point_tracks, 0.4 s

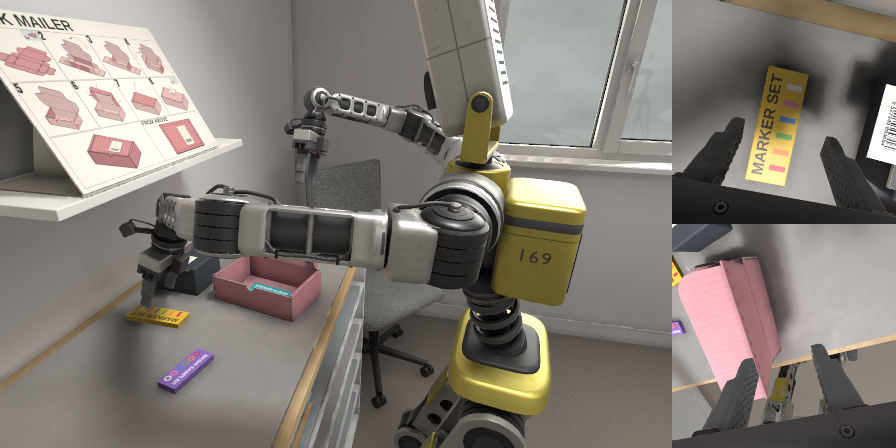R -80 -116 1056, -16 99 6, 40 1 92, 49. L -386 147 877, -34 84 42, 24 -35 91, 69. Base. Camera 543, 1 -93 -37
0: (311.4, 133.0, 1.048)
1: (298.0, 177.2, 1.024)
2: (310.4, 180.1, 1.087)
10: (166.9, 245.5, 0.827)
11: (170.3, 280.8, 0.918)
12: (144.0, 301.5, 0.837)
base: (0.000, 0.000, 0.000)

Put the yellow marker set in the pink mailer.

0: (311.4, 133.0, 1.049)
1: (298.1, 177.2, 1.024)
2: (310.4, 180.1, 1.087)
10: (164.9, 247.6, 0.828)
11: (168.1, 282.6, 0.918)
12: (141.8, 303.5, 0.837)
